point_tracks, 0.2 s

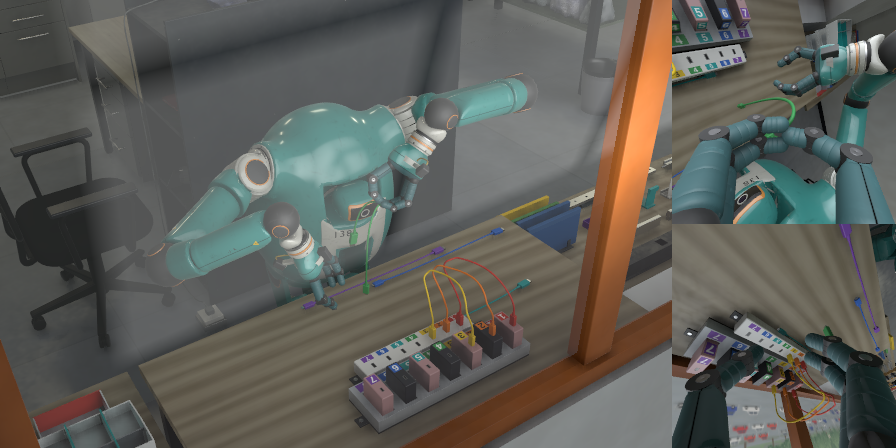R -5 146 1675, 44 66 62, 12 -72 68, 45, tips 0 -31 146, 12 31 147, -12 31 147. L 93 -40 1686, -56 82 14, -79 -47 -39, 0, tips 0 7 129, 12 -4 130, -12 -2 130. Base. Camera 1233, -4 -83 -55
0: (307.2, 255.8, 1.601)
1: (330.9, 303.0, 1.653)
2: (334.6, 279.2, 1.697)
3: (0.000, -0.031, 0.146)
4: (0.012, 0.031, 0.147)
5: (-0.012, 0.031, 0.147)
10: (409.6, 158.4, 1.669)
11: (374.3, 202.2, 1.682)
12: (381.4, 206.6, 1.690)
13: (0.000, 0.007, 0.129)
14: (0.012, -0.004, 0.130)
15: (-0.012, -0.002, 0.130)
base: (0.000, 0.000, 0.000)

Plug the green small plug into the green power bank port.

0: (307.3, 255.6, 1.601)
1: (331.0, 302.8, 1.653)
2: (334.7, 279.1, 1.697)
5: (-0.012, 0.030, 0.147)
10: (406.6, 161.3, 1.656)
11: (370.9, 205.4, 1.663)
12: (377.9, 210.0, 1.672)
13: (0.000, -0.005, 0.121)
14: (0.012, 0.006, 0.124)
15: (-0.012, 0.007, 0.124)
